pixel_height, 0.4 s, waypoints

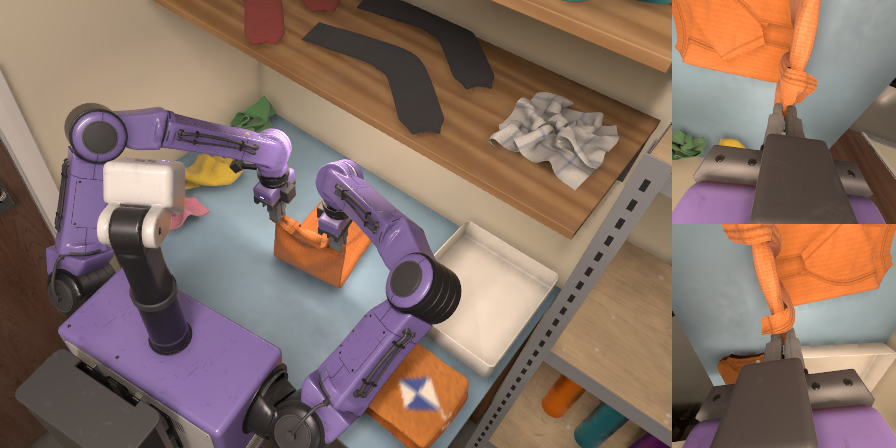R 47 1010 799, 3 100 5, 50 -6 86, 8. L -95 1012 882, 2 100 4, -51 5 -86, 7. Base. Camera 1189, 3 76 65, 100 -4 0

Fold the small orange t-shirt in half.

R345231180504501498499 L285203180505500497499
